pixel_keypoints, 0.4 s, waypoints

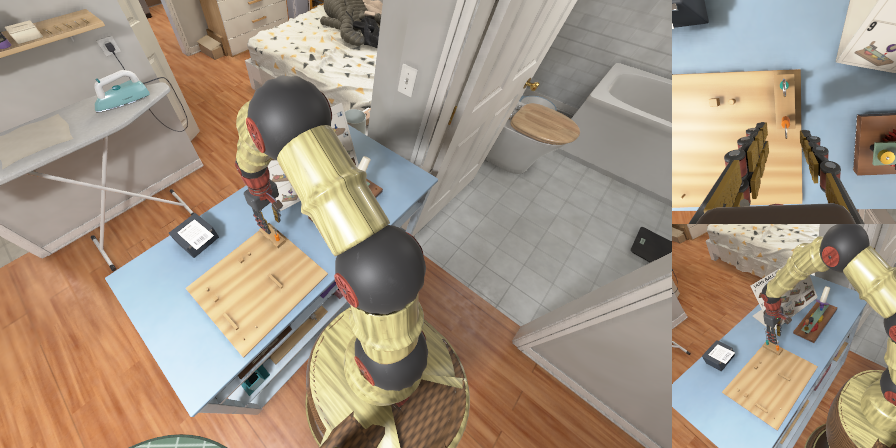R -225 -6 993, 0 56 83, 67 -61 42, 42. Base. Camera 967, 0 -56 -83

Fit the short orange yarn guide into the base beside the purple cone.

R432474536433511536443499529 B500500500
